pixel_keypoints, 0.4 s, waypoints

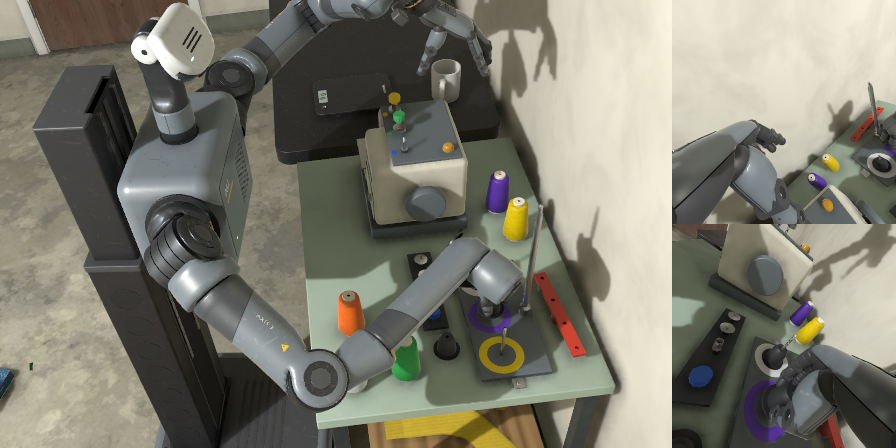R 304 154 1432, 8 71 70, 30 -69 66, 26, tips 17 26 123, 25 67 125, 6 69 125, -14 61 121. L 225 -299 1389, 8 71 70, -100 3 9, 96, tips 17 13 122, 29 -106 123, 6 -107 125, -18 -107 121. Camera 1184, -8 -71 -70

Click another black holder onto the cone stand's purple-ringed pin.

R655569515649637517651620510t507538483i498474491m500485494r500500500 L617181500
